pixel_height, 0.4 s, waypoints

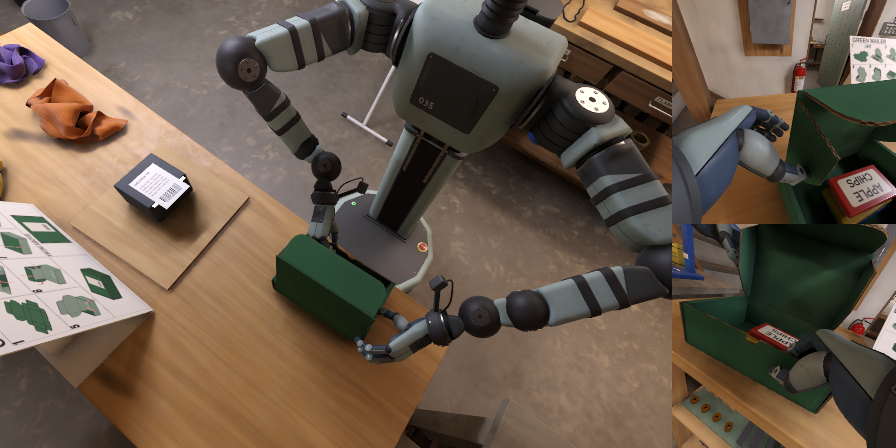R 78 763 307, 38 81 -45, -50 -22 -83, 0, tips 15 33 102, 18 43 105, 4 41 105, -11 39 102. L 137 665 113, -67 62 41, 53 0 85, 56, tips 11 -3 104, 18 -71 105, 4 -72 105, -10 -73 102. Base. Camera 805, 10 89 44, 99 -11 0

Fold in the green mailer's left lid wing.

R332251032502500500500t504534478i498479488m500488493r502494497 L364326142500500500500t504500501i500500500m500500500r500500500 B500500500
